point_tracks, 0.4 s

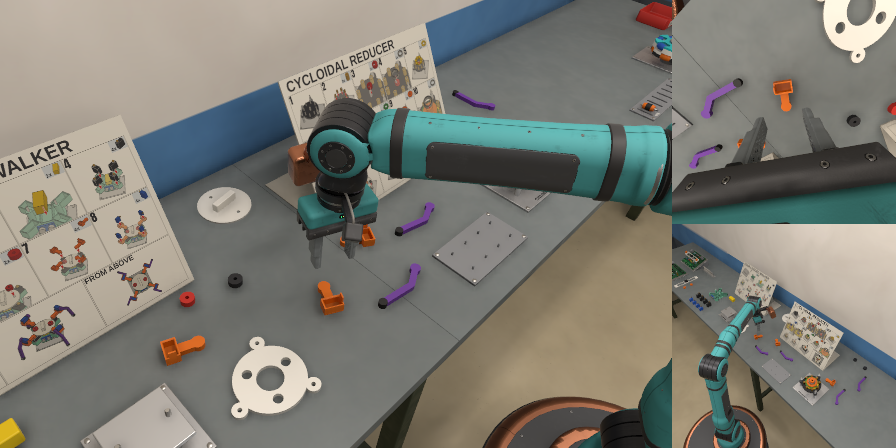R -5 48 856, -7 72 69, -91 25 -35, 49. Base. Camera 741, 7 -72 -69
0: (337.8, 197.0, 0.773)
1: (351.3, 247.7, 0.868)
2: (312.4, 259.1, 0.844)
base: (0.000, 0.000, 0.000)

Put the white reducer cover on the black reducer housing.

0: (267.5, 246.1, 0.728)
1: (289.6, 294.6, 0.822)
2: (246.4, 307.3, 0.799)
